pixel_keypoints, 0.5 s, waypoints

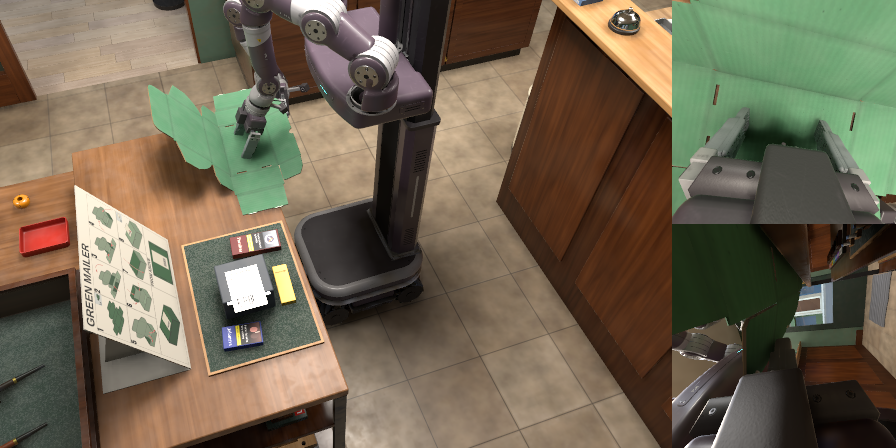R -163 -340 1890, 17 62 -77, 4 78 63, 0. L -274 -239 1794, -39 67 63, -30 -74 60, 94. Base. Camera 1270, 0 -63 -78

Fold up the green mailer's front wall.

R437278464435316475435323477 L419332503403361504412401500 B500500500
